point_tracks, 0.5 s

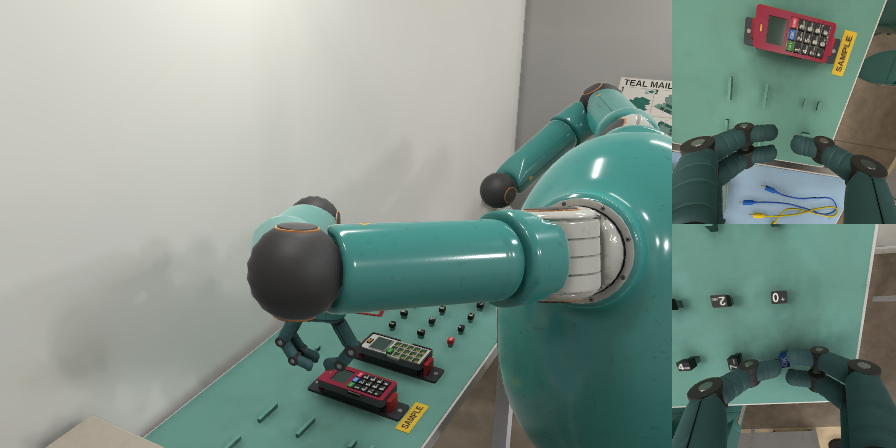R 328 150 1537, 1 93 38, 52 -33 79, 3, tips 0 -11 130, 12 11 131, -12 9 130. L -24 214 1078, 3 92 38, 92 12 -36, 12, tips 0 15 130, 12 -14 130, -12 -14 130. Base. Camera 1555, -2 -92 -39
0: (493.2, 241.7, 1.491)
1: (487.4, 295.7, 1.527)
2: (491.3, 291.2, 1.546)
3: (0.000, -0.011, 0.130)
4: (0.012, 0.011, 0.131)
5: (-0.012, 0.009, 0.130)
10: (315.9, 295.1, 1.032)
11: (329.0, 368.3, 1.073)
12: (309.4, 364.2, 1.084)
13: (0.000, 0.015, 0.130)
14: (0.012, -0.014, 0.130)
15: (-0.012, -0.014, 0.130)
base: (0.000, 0.000, 0.000)

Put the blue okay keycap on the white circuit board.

0: (493.2, 239.0, 1.488)
1: (487.6, 292.8, 1.525)
2: (491.0, 288.9, 1.541)
3: (0.000, -0.009, 0.128)
4: (0.012, 0.007, 0.130)
5: (-0.012, 0.007, 0.129)
10: (315.9, 295.1, 1.032)
11: (328.8, 368.3, 1.073)
12: (309.6, 364.2, 1.084)
13: (0.000, 0.016, 0.130)
